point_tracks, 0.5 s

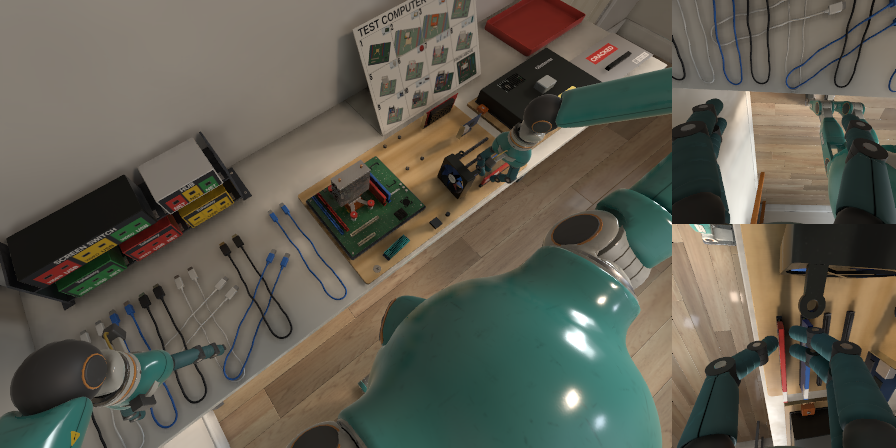R 407 -134 860, -1 35 94, -59 -76 28, 11, tips 0 -15 145, 12 14 147, -12 13 146. L -260 253 535, 5 43 90, 81 -54 21, 126, tips 0 75 145, 12 -74 147, -12 -74 147. Base. Camera 795, -5 -43 -90
0: (513.1, 146.3, 0.748)
1: (493.6, 176.6, 0.856)
2: (485.0, 168.1, 0.865)
3: (0.000, -0.015, 0.145)
4: (0.012, 0.014, 0.147)
5: (-0.012, 0.013, 0.146)
10: (131.4, 377.1, 0.427)
11: (216.0, 349.5, 0.550)
12: (134.4, 406.8, 0.520)
13: (0.000, 0.075, 0.145)
14: (0.012, -0.074, 0.147)
15: (-0.012, -0.074, 0.147)
base: (0.000, 0.000, 0.000)

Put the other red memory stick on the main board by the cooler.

0: (511.2, 149.4, 0.757)
1: (491.5, 178.3, 0.866)
2: (484.3, 171.2, 0.873)
3: (0.000, -0.011, 0.145)
4: (0.012, 0.010, 0.147)
5: (-0.012, 0.009, 0.146)
10: (131.4, 377.2, 0.427)
11: (216.0, 349.5, 0.550)
12: (134.4, 406.9, 0.520)
